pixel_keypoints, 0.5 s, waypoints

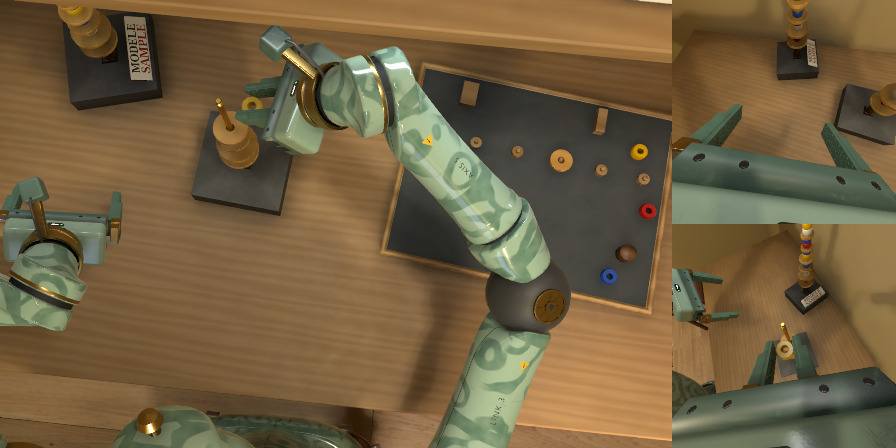R -99 -142 869, -67 -6 74, 29 -94 18, 24. L -350 -32 960, -17 -51 84, 97 6 24, 110. Base. Camera 1154, 0 -19 -98

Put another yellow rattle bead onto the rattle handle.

R443293509376325508387282507
